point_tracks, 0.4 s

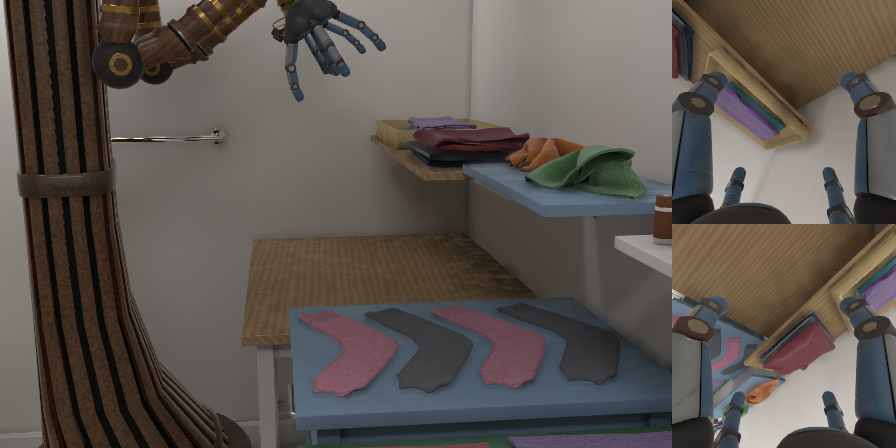R 7 -356 1747, 51 83 22, 85 -52 -3, 195, tips 0 -110 179, 110 0 179, 0 109 179, -110 0 179. L -23 -440 2149, 51 83 21, -85 52 3, 195, tips 0 110 179, 110 0 179, 0 -109 179, -110 0 179. Camera 1282, -1 -98 -20
0: (311.1, 22.3, 1.721)
1: (298.4, 93.1, 1.750)
2: (378.1, 43.9, 1.745)
3: (0.000, -0.110, 0.179)
4: (0.110, 0.000, 0.179)
5: (0.000, 0.109, 0.179)
6: (-0.110, 0.000, 0.179)
10: (304.7, 30.3, 2.124)
11: (294.5, 87.7, 2.152)
12: (359.3, 47.7, 2.145)
13: (0.000, 0.110, 0.179)
14: (0.110, 0.000, 0.179)
15: (0.000, -0.109, 0.179)
16: (-0.110, 0.000, 0.179)

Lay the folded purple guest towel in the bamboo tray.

done
